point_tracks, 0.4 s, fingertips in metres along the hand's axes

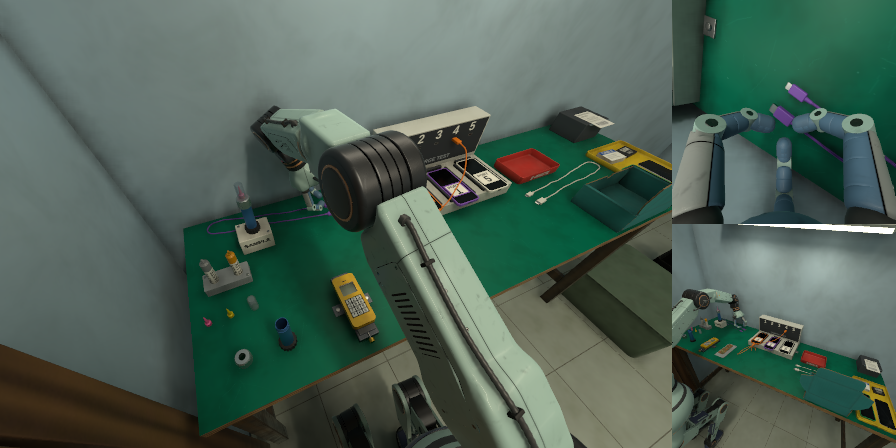R -33 -70 776, 41 53 74, -88 44 17, 23, tips 0 -19 133, 17 9 132, -17 10 133. Base. Camera 558, 0 -67 -74
0: (302.6, 169.9, 0.687)
1: (330.0, 195.1, 0.772)
2: (317.0, 201.8, 0.780)
3 thumb: (0.000, -0.019, 0.133)
4 index: (0.017, 0.009, 0.132)
5 middle: (-0.017, 0.010, 0.133)
base: (0.000, 0.000, 0.000)

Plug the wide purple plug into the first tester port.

0: (303.5, 176.9, 0.704)
1: (330.2, 200.7, 0.790)
2: (317.4, 207.3, 0.797)
3 thumb: (0.000, -0.020, 0.133)
4 index: (0.017, 0.010, 0.133)
5 middle: (-0.016, 0.010, 0.133)
